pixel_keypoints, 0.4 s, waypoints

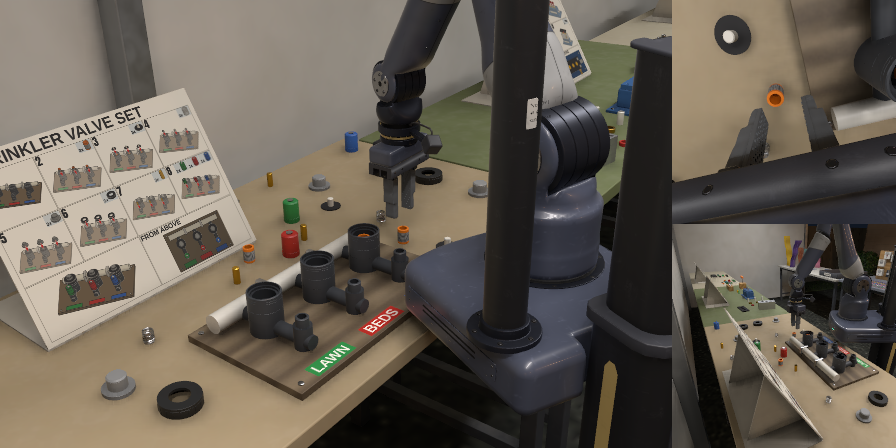R 110 -31 1337, 4 90 44, -63 37 -69, 36. Base. Camera 646, -5 -89 -44

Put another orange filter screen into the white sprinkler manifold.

R566387512574474512557492512 B500500500
